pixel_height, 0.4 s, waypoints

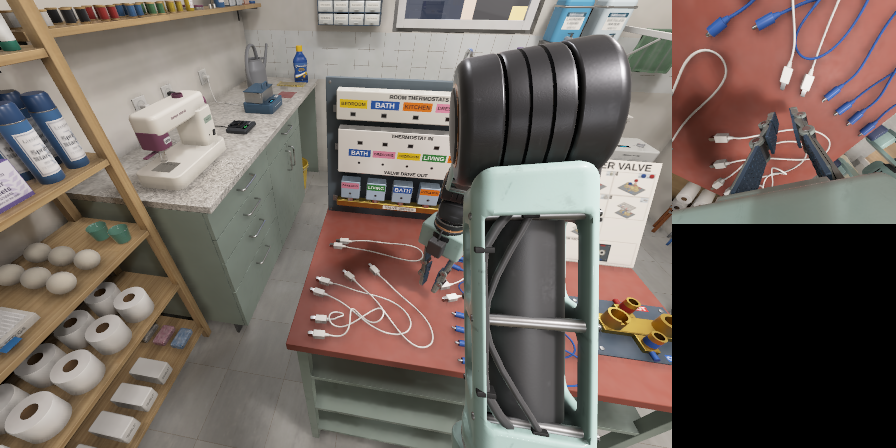R 240 572 459, -1 100 0, 71 0 -70, 23. Base. Camera 636, 0 64 77, 100 0 0

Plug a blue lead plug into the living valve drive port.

R424240065500450499500 B500500500
